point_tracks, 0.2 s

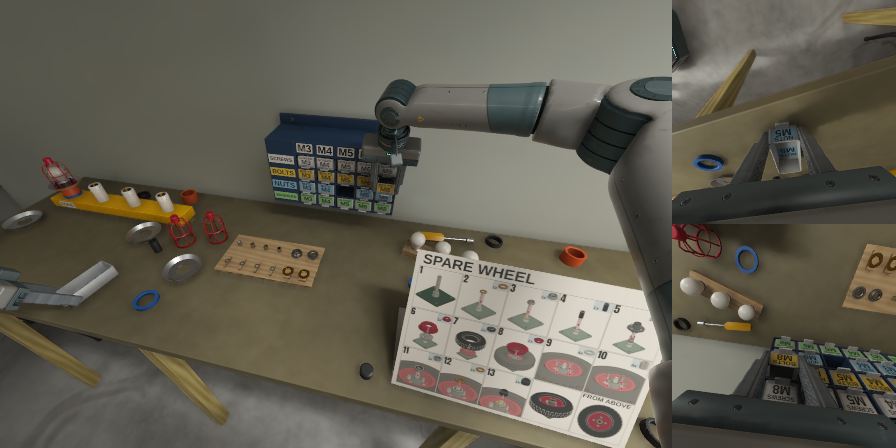R 137 -101 740, 7 50 86, -98 -14 16, 51. L -703 189 698, 20 36 91, -92 -25 30, 51. Base. Head -5 40. Camera 619, 0 -76 -65
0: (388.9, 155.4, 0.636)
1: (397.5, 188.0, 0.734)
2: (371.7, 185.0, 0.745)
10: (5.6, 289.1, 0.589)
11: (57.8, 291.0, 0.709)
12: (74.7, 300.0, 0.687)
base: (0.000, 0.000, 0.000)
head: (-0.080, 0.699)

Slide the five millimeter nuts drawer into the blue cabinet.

0: (388.7, 155.3, 0.636)
1: (400.1, 188.2, 0.733)
2: (368.9, 184.6, 0.747)
10: (5.9, 289.1, 0.589)
11: (59.3, 291.7, 0.707)
12: (73.6, 299.3, 0.690)
